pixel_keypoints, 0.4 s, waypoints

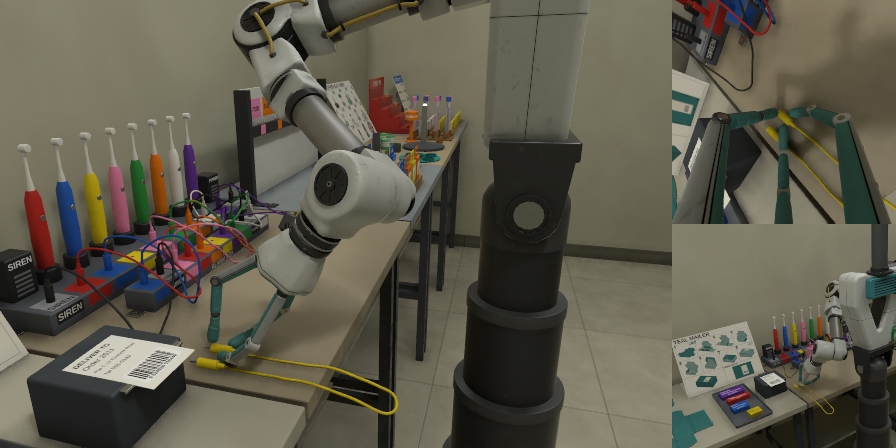R -152 164 711, -58 70 41, 77 64 -2, 21, tips 0 -17 200, 15 7 199, -15 8 199. Base. Camera 391, -1 -95 -31

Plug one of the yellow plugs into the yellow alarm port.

R434594502380668501397691502t500505500i496499500m504499500 B500500500
